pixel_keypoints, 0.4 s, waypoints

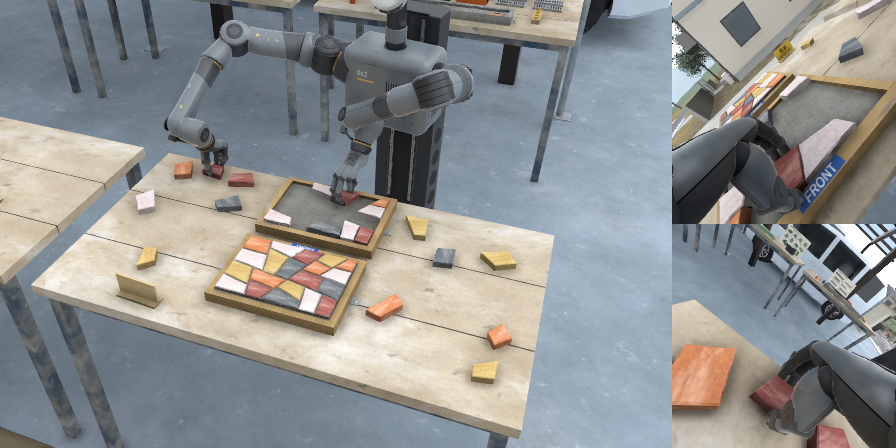R -399 -187 2139, 0 78 62, 34 -58 74, 42, tips 17 16 123, 26 75 125, 6 75 124, -13 40 61. L 26 -94 1987, 0 79 62, 56 -51 65, 51, tips 17 -12 124, 27 -80 125, 6 -80 125, -14 -43 56. Base. Camera 1190, 0 -78 -63

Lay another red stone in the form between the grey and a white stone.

R377355481379409484384397480t501516497i499492499m500491498r500501497 L508401498515441500501460496t500503500i500497500m500497500r500500500 B500500500
